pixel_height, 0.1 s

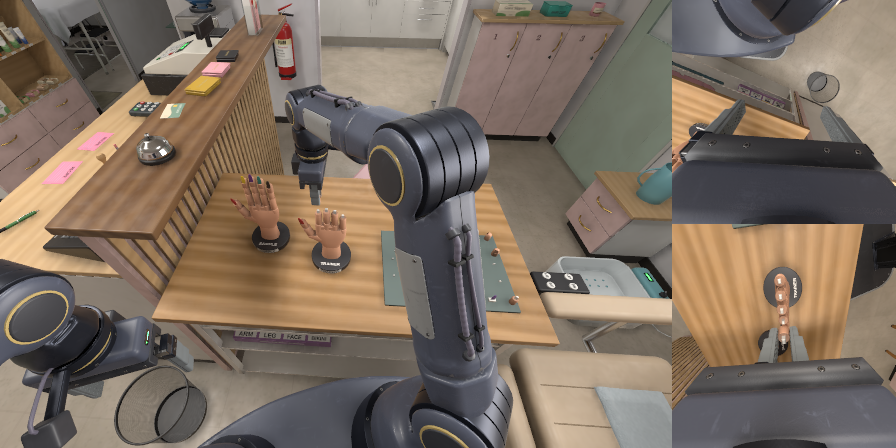R -47 483 501, 1 100 0, -8 0 -100, 16. L -273 447 103, 0 100 0, -96 0 -27, 110. Camera 738, 0 76 65, 100 0 0

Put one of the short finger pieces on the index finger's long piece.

R315197252500500501484 L141374292
